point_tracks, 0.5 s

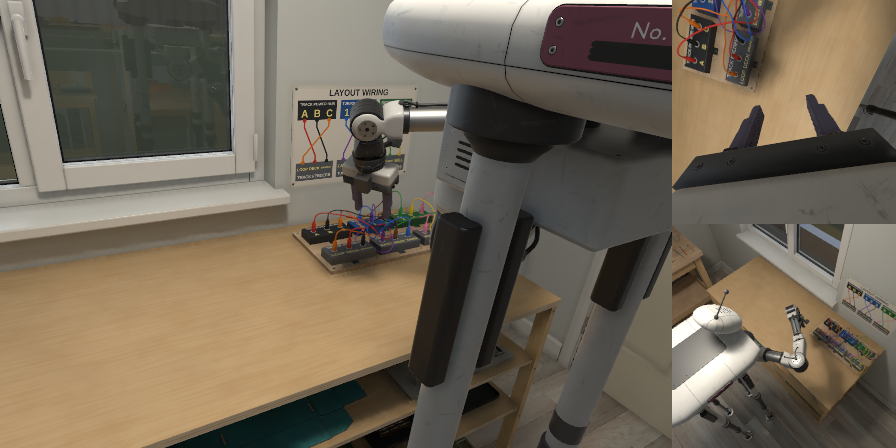R 83 -35 1014, 10 74 67, 86 27 -43, 60. Base. Camera 616, 7 -91 -41
0: (368.9, 163.4, 0.934)
1: (356.0, 202.9, 1.031)
2: (387.8, 211.9, 0.997)
base: (0.000, 0.000, 0.000)

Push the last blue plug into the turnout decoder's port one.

0: (369.2, 163.3, 0.931)
1: (356.3, 203.1, 1.028)
2: (388.3, 212.1, 0.994)
